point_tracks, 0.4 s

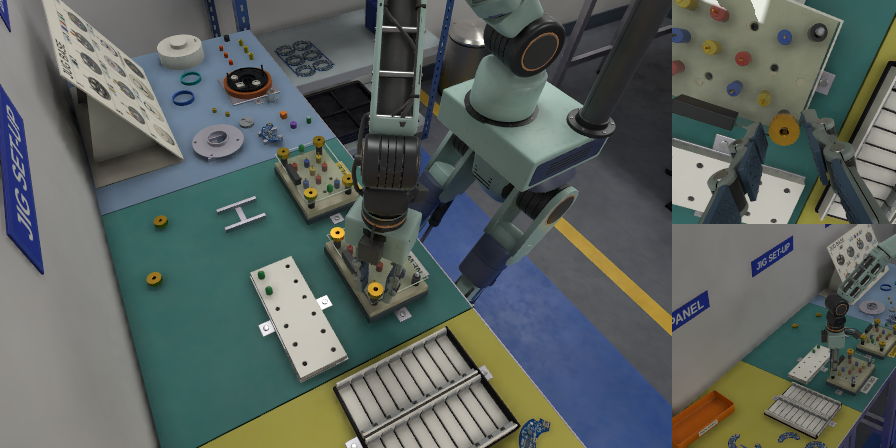R 68 104 784, 0 65 76, 88 35 -30, 36. Base. Camera 756, 0 -64 -77
0: (379.8, 240.7, 0.693)
1: (359.8, 277.9, 0.793)
2: (390.0, 291.0, 0.776)
base: (0.000, 0.000, 0.000)

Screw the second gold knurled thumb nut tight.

0: (379.7, 240.8, 0.693)
1: (369.0, 282.9, 0.786)
2: (380.6, 285.9, 0.782)
